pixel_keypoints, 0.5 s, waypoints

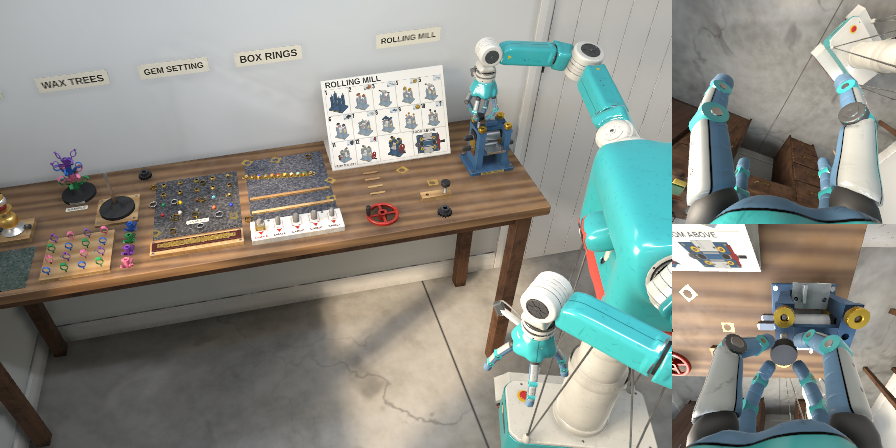R 460 -348 1925, 4 75 66, 83 34 -44, 33, tips 0 -23 123, 23 0 123, 0 24 123, -23 0 123. L 374 285 1188, 4 74 67, 13 -67 73, 126, tips 0 73 123, 73 0 123, 0 -73 123, -73 0 123. Base. Camera 1252, -5 -74 -67

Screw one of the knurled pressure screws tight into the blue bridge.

R647285500634340489650332512t500499500i500500500m500500500r500500500 L698657500 B500500500
